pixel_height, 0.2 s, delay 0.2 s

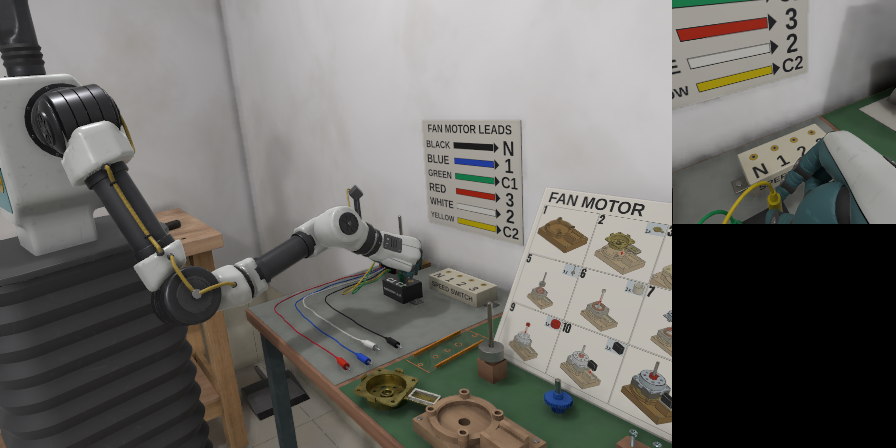R 114 402 1052, 19 77 61, 97 -3 -26, 1, tips 15 35 124, 16 58 126, 7 45 63, -10 42 57, -22 41 52. Base. Camera 480, -3 26 96, 99 12 0

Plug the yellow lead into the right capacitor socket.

R409270065500500499499t500509497i501491497m500500500r500500500l500500500 B500500500
